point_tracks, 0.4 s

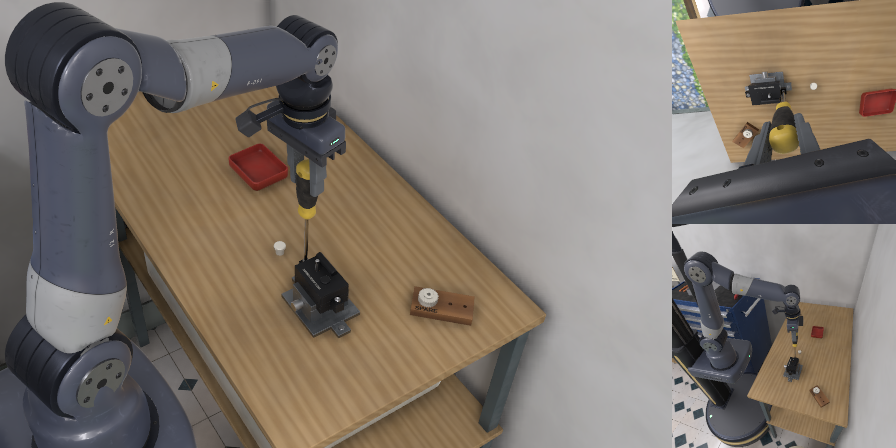R -42 -64 1146, -1 70 72, -71 -51 49, 31. Base. Camera 997, 4 -71 -70
0: (304.4, 113.8, 1.060)
1: (318.3, 187.7, 1.133)
2: (294.3, 170.8, 1.158)
base: (0.000, 0.000, 0.000)

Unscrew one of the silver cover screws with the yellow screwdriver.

0: (308.1, 117.3, 1.060)
1: (320.6, 179.5, 1.151)
2: (292.4, 182.0, 1.145)
